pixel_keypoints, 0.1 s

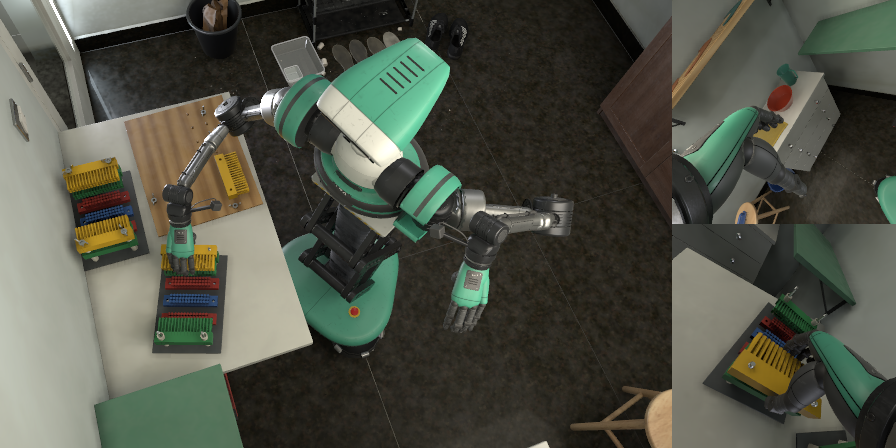R -425 96 1731, -8 41 91, 3 91 -40, 76, tips 15 1 124, 21 93 126, 4 93 125, -13 92 122, -28 92 108. L 266 178 1352, -8 41 91, 19 -89 42, 96, tips 15 12 123, 21 -106 124, 4 -106 125, -13 -107 122, -28 -104 102. Base. Camera 1766, 7 -41 -91

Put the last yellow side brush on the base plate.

R349524500357521501354573498t500495500i500508500m500507500r500507500l499509496 L629589500 B500500500
